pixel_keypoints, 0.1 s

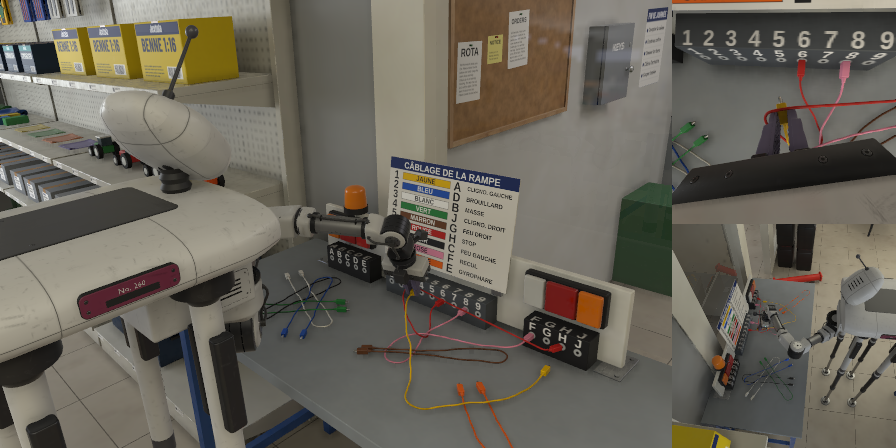R 204 174 1477, 28 70 66, 85 13 -50, 12. Base. Camera 800, -6 -94 -35

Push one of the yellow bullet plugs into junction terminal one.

R551543530558586525564588529 B500500500
